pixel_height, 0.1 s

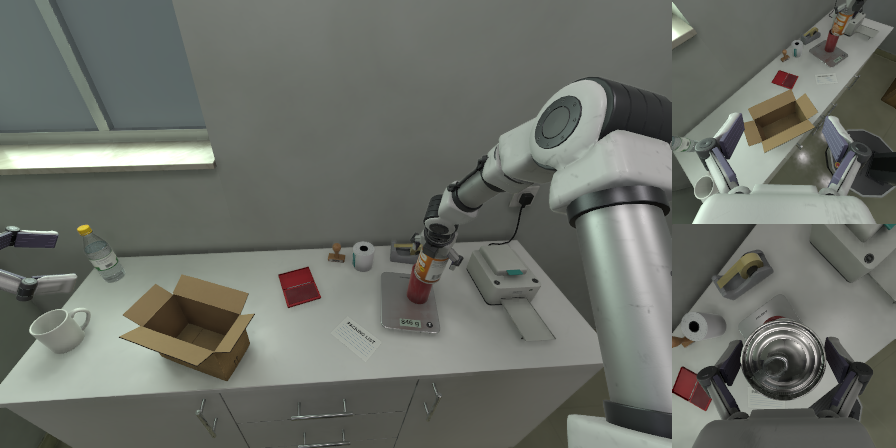R 269 557 582, 20 91 37, 77 9 -63, 96. L -401 307 312, 53 58 62, 70 12 -70, 96. Camera 764, 0 61 79, 100 0 0

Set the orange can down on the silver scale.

R433256204501500500500 L063259457500500500500
